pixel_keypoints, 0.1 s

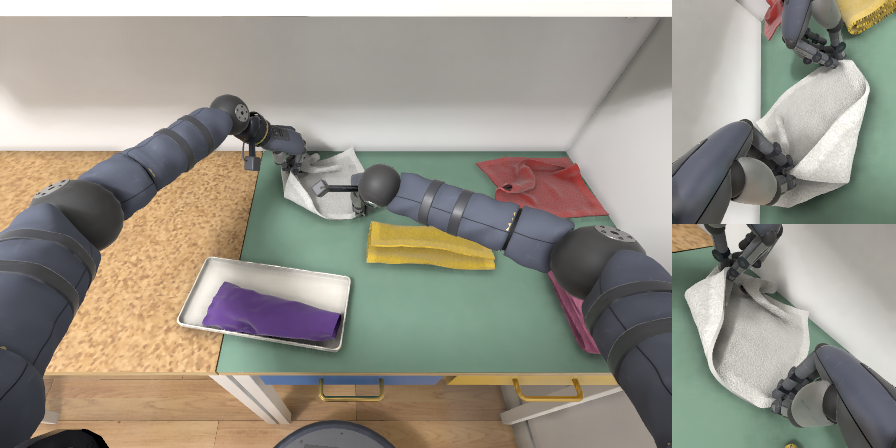R 51 -34 769, -2 59 81, -3 -81 59, 0, tips 14 39 125, 20 53 126, 4 51 125, -13 47 122, -28 49 109. L -111 -137 805, -7 42 91, -95 24 -19, 0, tips 15 -41 124, 23 -52 126, 5 -44 124, -13 -47 122, -28 -49 109. Base. Head 5 52. Camera 1402, 0 -62 -79

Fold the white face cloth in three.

R525424504521483503520473503t504525490i500484494m500495497r500500500l500500500 L452369501t502479491i497515494m500501500r500499500l500499500 B500500500
